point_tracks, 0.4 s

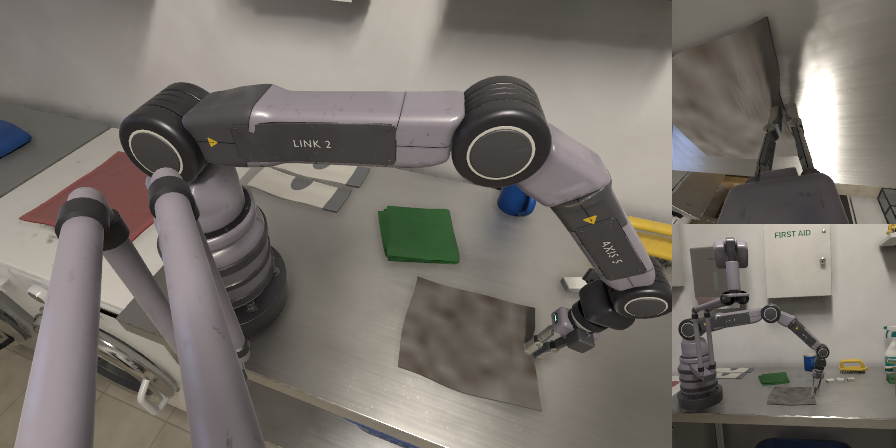R 329 204 572, -18 65 74, 93 36 -8, 6. Camera 569, 0 -70 -71
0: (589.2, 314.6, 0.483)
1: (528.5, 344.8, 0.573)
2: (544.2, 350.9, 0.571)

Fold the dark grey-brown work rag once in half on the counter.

0: (587.8, 313.8, 0.483)
1: (528.1, 344.2, 0.573)
2: (542.8, 350.0, 0.571)
